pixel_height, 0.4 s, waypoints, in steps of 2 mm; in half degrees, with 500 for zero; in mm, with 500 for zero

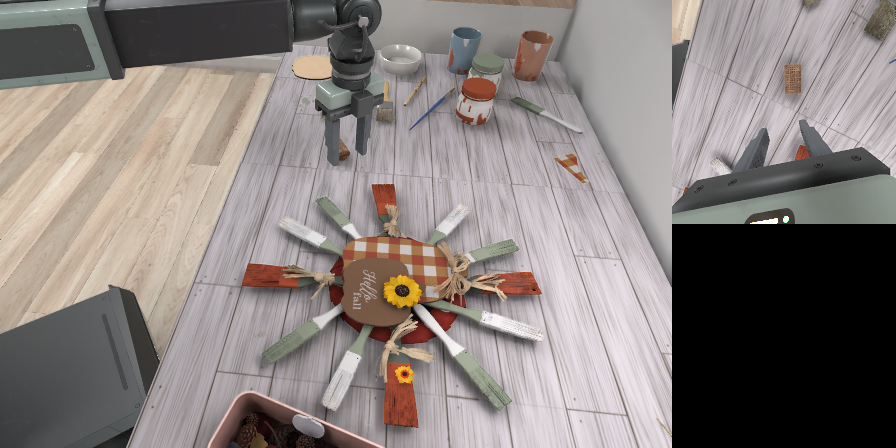R 31 523 695, -1 100 -1, 83 1 55, 52. Camera 1350, 1 72 70, 100 -2 0

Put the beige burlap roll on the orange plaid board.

R339126413500520500500
